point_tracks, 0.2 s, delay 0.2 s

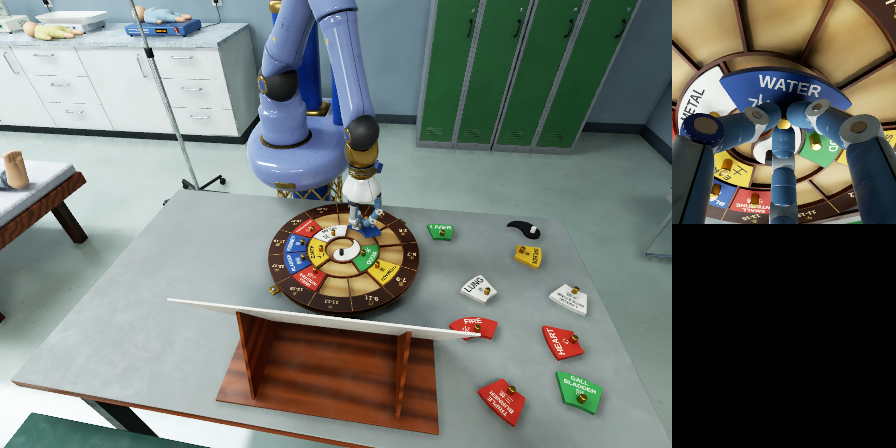R 66 -4 896, 5 75 66, 49 55 -67, 7, tips 0 -11 146, 10 5 146, -10 6 147. Base. Camera 659, -3 -76 -65
0: (360.6, 182.7, 0.817)
1: (357.8, 218.5, 0.905)
2: (363.5, 224.2, 0.887)
3: (0.000, -0.011, 0.146)
4: (0.010, 0.005, 0.146)
5: (-0.010, 0.006, 0.147)
base: (0.000, 0.000, 0.000)

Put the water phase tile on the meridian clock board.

0: (356.6, 190.0, 0.831)
1: (355.1, 224.9, 0.917)
2: (358.8, 229.3, 0.904)
3: (0.000, -0.003, 0.143)
4: (-0.002, 0.000, 0.140)
5: (0.001, 0.000, 0.141)
